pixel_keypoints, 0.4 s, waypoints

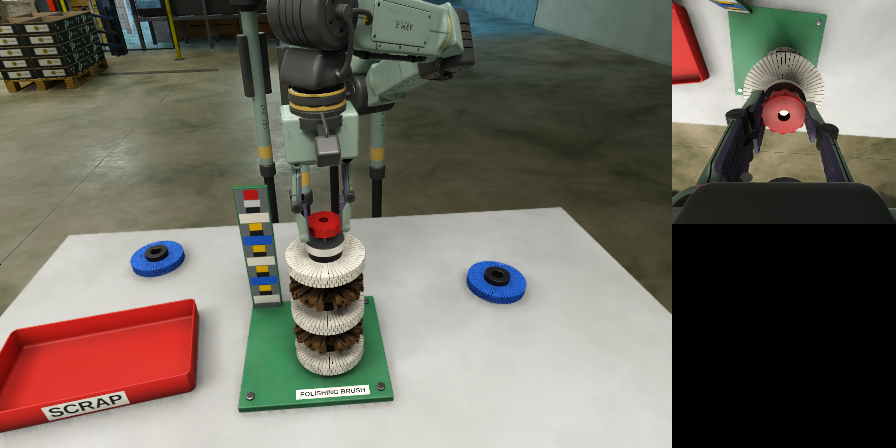R -16 -6 548, 3 84 54, 99 -10 11, 41. Base. Camera 563, -3 -84 -54

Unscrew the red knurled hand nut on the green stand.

R482362500477507471497478528 B500500500
